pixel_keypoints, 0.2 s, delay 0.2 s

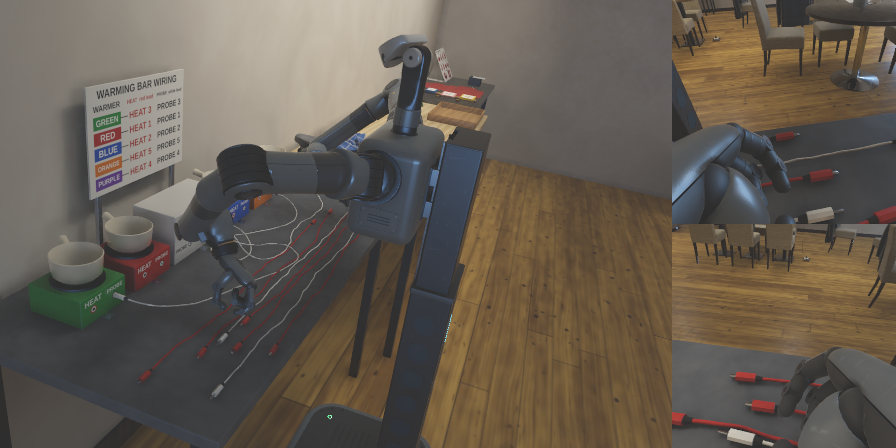R 41 -86 2078, 5 59 81, 83 42 -36, 9, tips 17 29 108, 25 64 109, 6 44 75, -13 41 67. L -252 209 1345, -31 95 -10, -95 -30 6, 9, tips 17 -29 107, 26 -64 109, 6 -44 75, -13 -40 66. Base. Camera 827, 13 -90 -41

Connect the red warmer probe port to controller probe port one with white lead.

R511432504509462504515467504t499500500i500500500m500500499r500500500 L412562501389631501404637500t500500500i500501500m500500500r500500499 B500500500
